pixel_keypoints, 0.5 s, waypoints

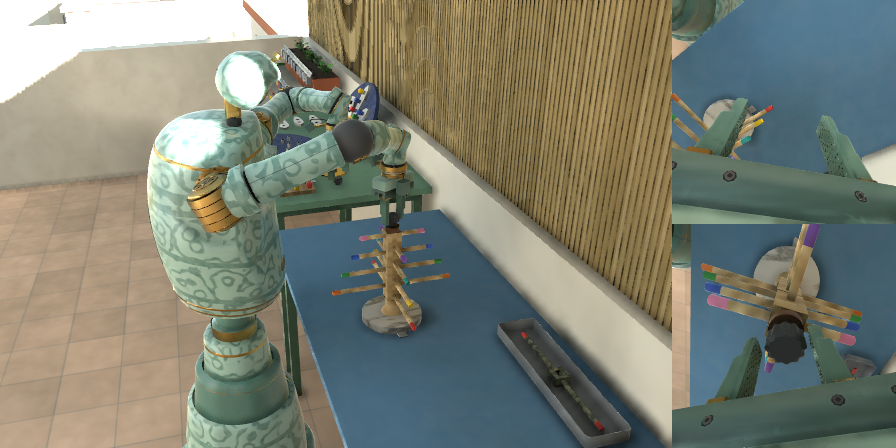R 150 -18 1721, 2 91 42, 73 -30 62, 48. L 8 -155 1929, 3 90 44, 52 -39 76, 70. Base. Camera 1058, -3 -90 -44

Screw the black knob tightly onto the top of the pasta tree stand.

R556425500560496495551481505 L501364500509414500494429500 B500500500
